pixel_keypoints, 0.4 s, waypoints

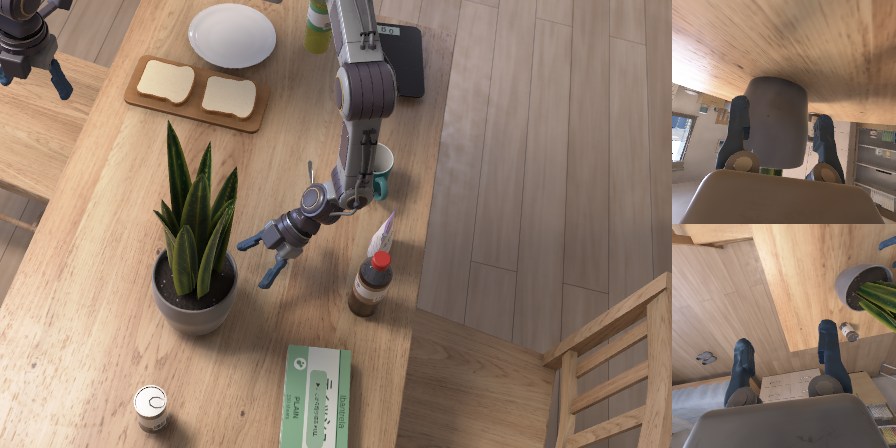R -437 -205 1133, -14 50 85, 97 23 3, 72. L -150 75 1442, -71 62 35, 50 78 -37, 72. Camera 1365, 15 -50 -85

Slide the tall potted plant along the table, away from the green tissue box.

R185201500 L441517498
